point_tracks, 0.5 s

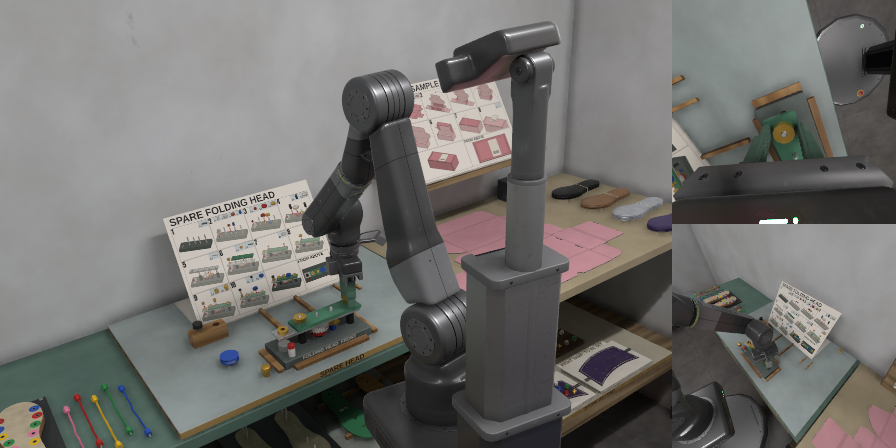R 30 178 1600, 7 92 40, 28 36 -89, 38. Base. Camera 1699, -7 -92 -39
0: (344.3, 252.4, 1.552)
1: (343.8, 291.8, 1.625)
2: (351.0, 303.0, 1.574)
base: (0.000, 0.000, 0.000)

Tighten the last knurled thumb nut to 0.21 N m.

0: (344.5, 252.1, 1.552)
1: (335.9, 296.2, 1.607)
2: (359.2, 298.0, 1.592)
